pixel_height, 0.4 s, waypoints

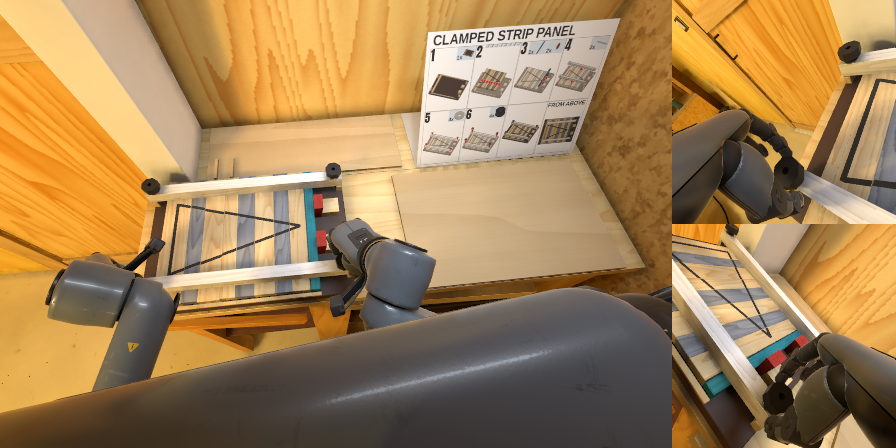R 20 579 217, -1 100 1, -44 -1 90, 22, tips 16 20 123, 26 73 125, 6 44 66, -13 41 58. L -381 580 170, 1 100 2, 88 0 -48, 23, tips 16 -20 124, 26 -75 125, 6 -45 65, -13 -42 57. Base. Head -12 63. Camera 677, 0 89 45, 100 0 0

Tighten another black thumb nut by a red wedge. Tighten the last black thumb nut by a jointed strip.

R346257098499454501492t501505501i499492499m500500508r500499507 L131282097498443500492t501493500i500506499m500501510r500502509 B500500500 E499499
